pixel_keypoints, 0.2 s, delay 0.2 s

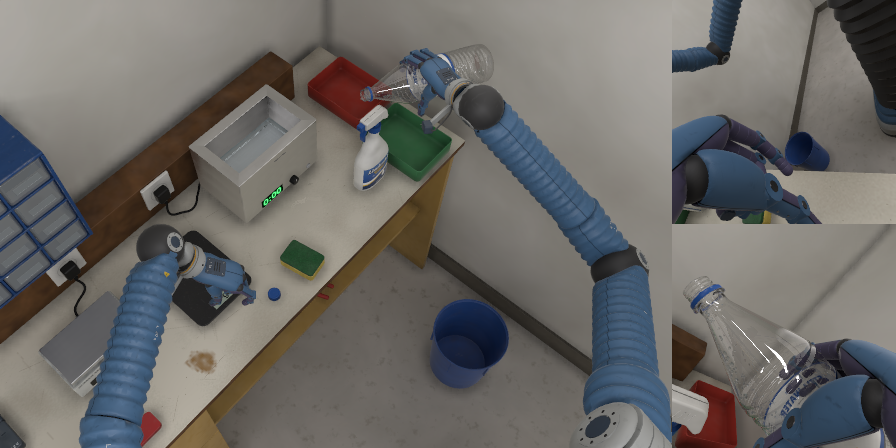R 177 -295 1490, -27 9 96, -35 -94 -1, 85, tips 15 -4 145, 22 100 140, 6 91 143, -10 97 138. L -226 163 1405, 0 50 86, -100 -1 0, 33, tips 15 -7 144, 15 -75 143, 6 -35 79, -9 -32 70. Camera 2272, 1 -51 -86

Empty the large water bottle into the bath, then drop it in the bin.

R628334528605386521597329526t501533502i500479502m500485497r500494500 L385577501381613501403614501t499500500i500500500m500501501r500500500
